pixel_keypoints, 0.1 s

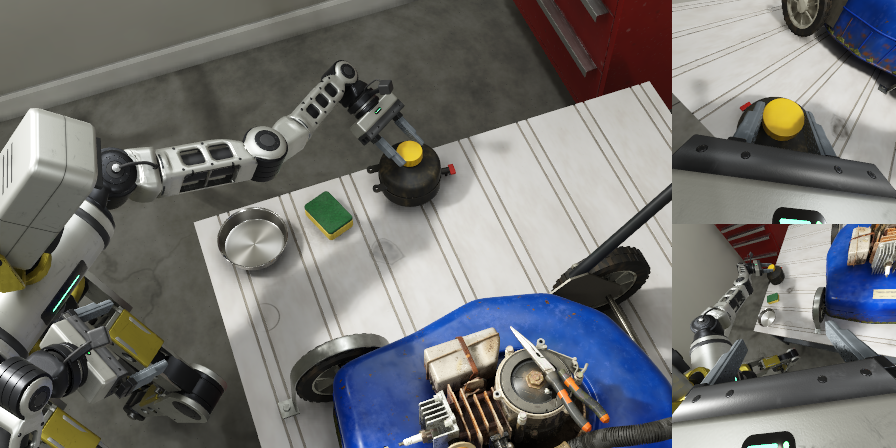R -292 162 1444, 49 -20 85, 69 68 -24, 110. L 152 -153 2125, 70 71 11, -63 68 -39, 52. Camera 1823, -7 -55 -83

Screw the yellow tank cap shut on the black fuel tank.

R237707500267620500326717500 L532329501559412500583372503
